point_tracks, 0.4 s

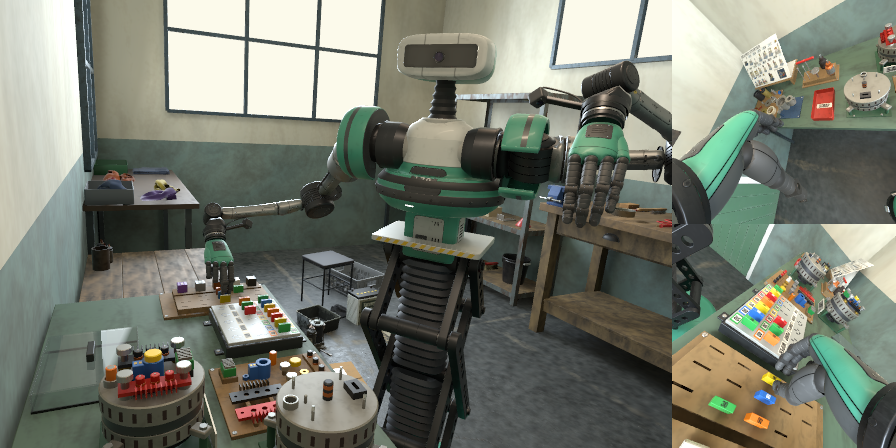R -314 181 1308, -4 99 15, 42 15 -89, 15, tips 15 32 124, 24 62 125, 6 62 125, -10 40 66, -22 39 59. L 362 -21 703, -6 97 22, 49 -16 86, 96, tips 15 12 123, 21 -106 124, 4 -106 125, -13 -107 122, -28 -104 102. Base. Camera 554, 6 -97 -22
0: (223.7, 245.5, 1.290)
1: (222.4, 285.5, 1.324)
2: (225.1, 288.9, 1.292)
3: (0.015, 0.032, 0.124)
4: (0.024, 0.062, 0.125)
5: (0.006, 0.062, 0.125)
6: (-0.010, 0.040, 0.066)
7: (-0.022, 0.039, 0.059)
10: (588.2, 129.0, 0.676)
11: (575.2, 204.5, 0.753)
12: (571.7, 215.2, 0.653)
13: (0.015, 0.012, 0.123)
14: (0.021, -0.106, 0.124)
15: (0.004, -0.106, 0.125)
16: (-0.013, -0.107, 0.122)
17: (-0.028, -0.104, 0.102)
base: (0.000, 0.000, 0.000)

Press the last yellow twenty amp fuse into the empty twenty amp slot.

0: (223.8, 252.0, 1.295)
1: (222.5, 291.7, 1.328)
2: (225.1, 295.2, 1.297)
3: (0.015, 0.031, 0.124)
6: (-0.010, 0.040, 0.065)
7: (-0.021, 0.039, 0.059)
10: (588.2, 129.1, 0.676)
11: (575.2, 204.5, 0.753)
12: (571.7, 215.2, 0.653)
